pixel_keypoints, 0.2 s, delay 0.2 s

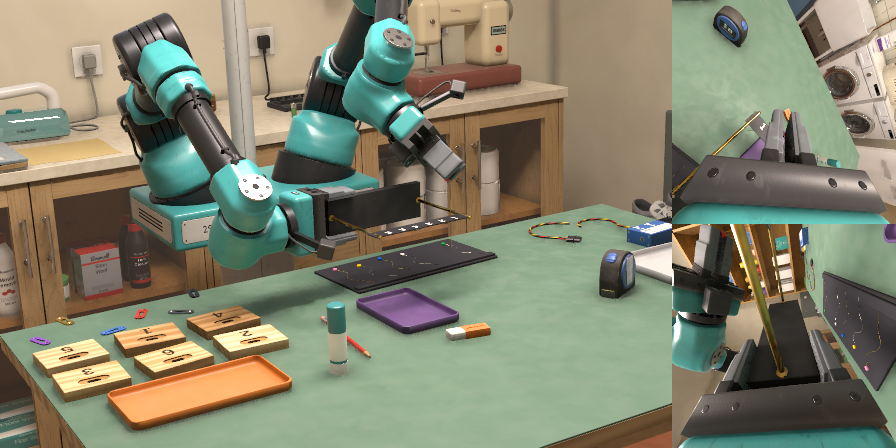R 13 -16 1782, 85 -18 50, 4 96 27, 60. L 177 -87 1726, 63 66 -41, -33 -25 -91, 7. Camera 1401, -5 -96 -27

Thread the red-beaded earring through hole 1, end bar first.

R442503500506451501508514499 L563344500611415501615421499
